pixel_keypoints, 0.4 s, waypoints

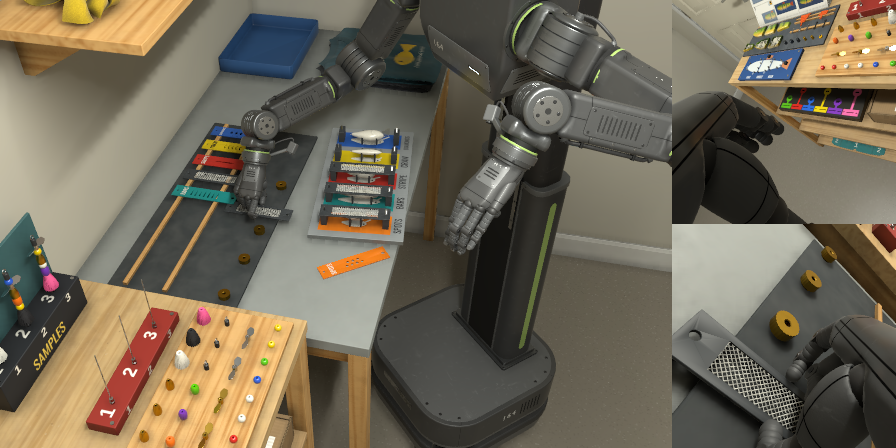R -180 -28 1724, 3 74 67, -25 65 -71, 21, tips 14 15 91, 14 61 91, 5 38 53, -8 35 48, -18 34 43. L 208 3 1120, 2 74 67, 77 -44 46, 81, tips 13 10 103, 18 -89 104, 3 -90 105, -11 -90 102, -24 -88 86. Base. Camera 1963, -2 -74 -67

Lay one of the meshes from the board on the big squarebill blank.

R417413494424469492420480498t500504498i500494498m500500500r500500500l500501500 L644407500658480500612524500 B500500500
